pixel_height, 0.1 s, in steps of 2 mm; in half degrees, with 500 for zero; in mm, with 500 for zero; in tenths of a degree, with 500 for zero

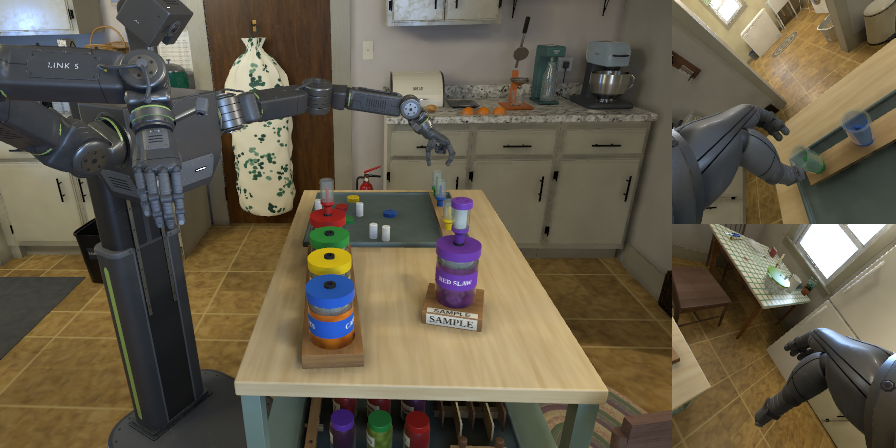R -247 262 688, 0 100 0, 32 0 -95, 81, tips 13 -10 103, 18 89 104, 3 90 105, -11 90 102, -24 88 86. L 320 450 1536, 0 100 -1, -100 0 -1, 47, tips 13 -10 105, 20 -69 105, 5 -69 105, -8 -34 56, -18 -33 50. Base. Camera 1447, -1 39 92, 100 2 0

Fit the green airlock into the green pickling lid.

R174206593 L438164494501499499499t500500500i500500500r500500500l500500500 B500500500
